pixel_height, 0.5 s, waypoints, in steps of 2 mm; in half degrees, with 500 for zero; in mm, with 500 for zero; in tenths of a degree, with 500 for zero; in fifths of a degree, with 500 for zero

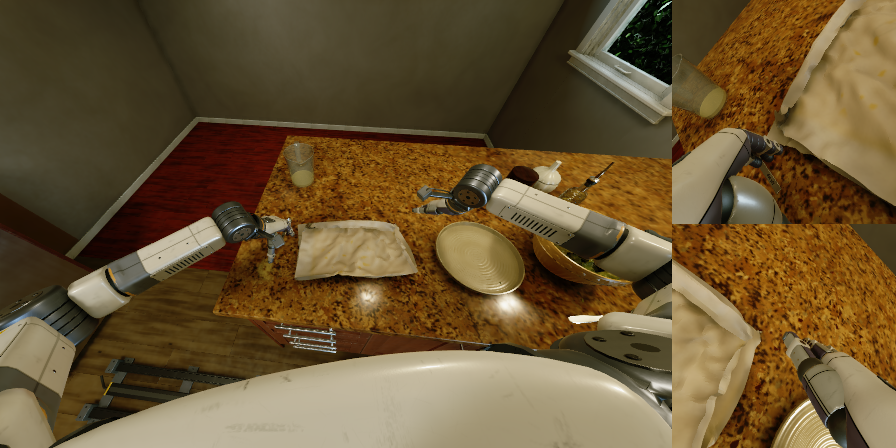R 285 551 381, -1 94 -34, 2 34 94, 29, tips 56 104 74, 26 143 97, 4 153 101, -17 145 97, -40 123 85. L -176 599 366, -6 99 -10, -45 -12 -89, 96, tips 22 7 125, 21 -107 124, 4 -108 125, -13 -108 121, -29 -105 102. Base. Head -9 53. Camera 1598, 0 80 60, 100 0 0

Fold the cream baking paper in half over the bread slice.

R430232524500500500499t500500500i500500500m500500500r500500500 L282241499508495491479t493488500i500517502m500515500r500516500l501510506 B500500500 E499500
